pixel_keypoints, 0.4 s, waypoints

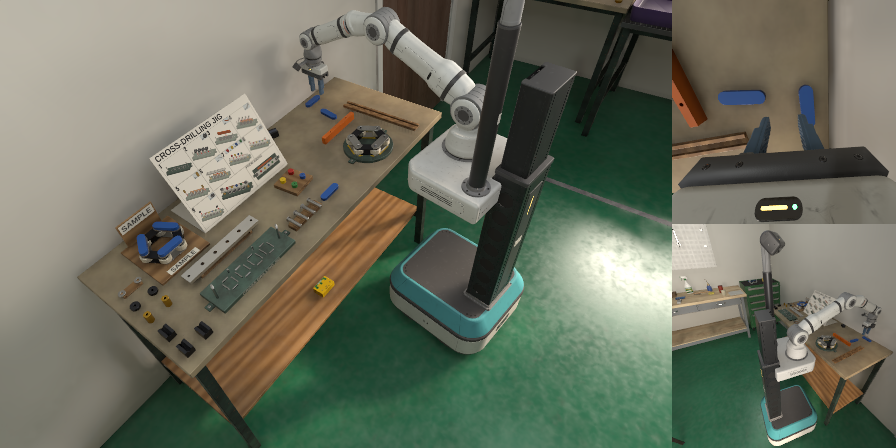R -80 -571 1923, 8 66 74, -75 -45 49, 39. Base. Camera 1136, -8 -66 -75

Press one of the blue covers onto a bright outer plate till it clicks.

R471262520480302520469297519 B500500500
